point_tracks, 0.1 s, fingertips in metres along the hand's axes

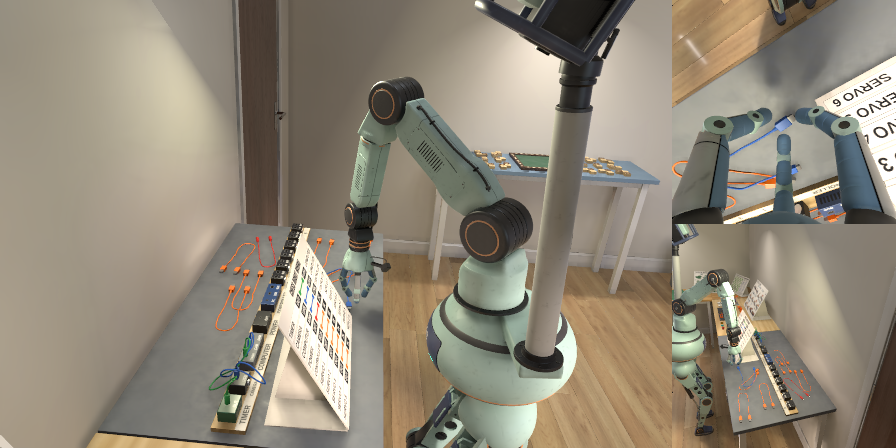R 61 209 1477, -3 94 35, -89 13 -43, 32, tips 0 -24 146, 20 12 147, -21 12 147. Base. Camera 843, 4 -91 -41
0: (357.7, 256.6, 1.435)
1: (363.3, 292.0, 1.489)
2: (348.0, 295.3, 1.466)
3 thumb: (0.000, -0.024, 0.146)
4 index: (0.020, 0.012, 0.147)
5 middle: (-0.021, 0.012, 0.147)
base: (0.000, 0.000, 0.000)

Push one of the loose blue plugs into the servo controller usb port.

0: (357.4, 258.5, 1.436)
1: (363.1, 293.6, 1.491)
2: (347.7, 297.0, 1.468)
3 thumb: (0.000, -0.025, 0.146)
4 index: (0.021, 0.012, 0.147)
